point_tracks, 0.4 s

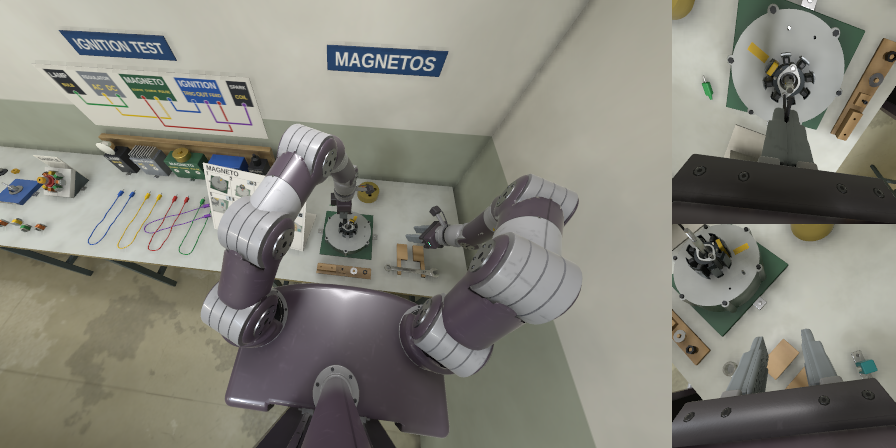R 294 37 847, -43 1 90, 73 -59 35, 40. L 28 -37 860, 0 50 86, -1 86 -50, 3. Base. Camera 1688, 0 -50 -87
0: (439.9, 234.0, 0.738)
1: (408.0, 237.7, 0.836)
2: (417.6, 228.0, 0.857)
10: (343.3, 194.1, 0.756)
11: (342.3, 215.9, 0.854)
12: (342.3, 210.8, 0.866)
base: (0.000, 0.000, 0.000)

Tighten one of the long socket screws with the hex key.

0: (439.9, 234.0, 0.738)
1: (408.0, 237.8, 0.836)
2: (417.6, 228.0, 0.857)
10: (343.6, 194.5, 0.758)
11: (340.5, 214.7, 0.859)
12: (344.8, 212.3, 0.865)
